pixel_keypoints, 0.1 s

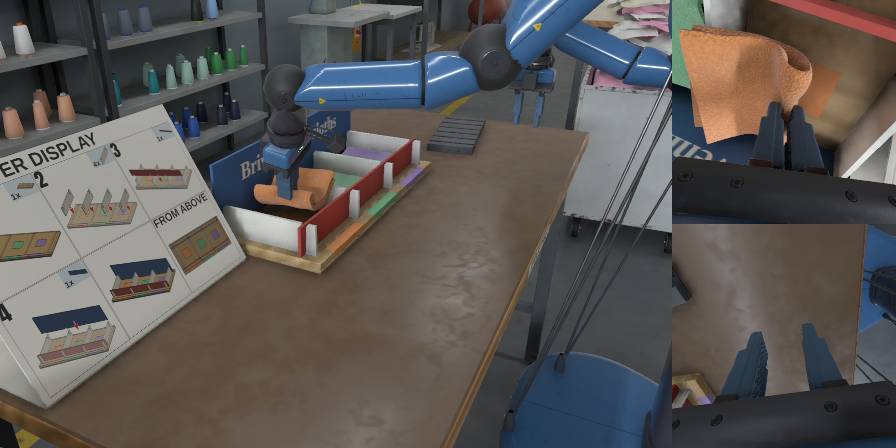R 454 -247 1431, -2 92 38, 89 19 -41, 36. L -91 -65 1125, -6 68 73, -40 65 -64, 9. Base. Camera 527, -1 -90 -44

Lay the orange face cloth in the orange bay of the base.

R696268500 L444399492442477497448465494 B500500500
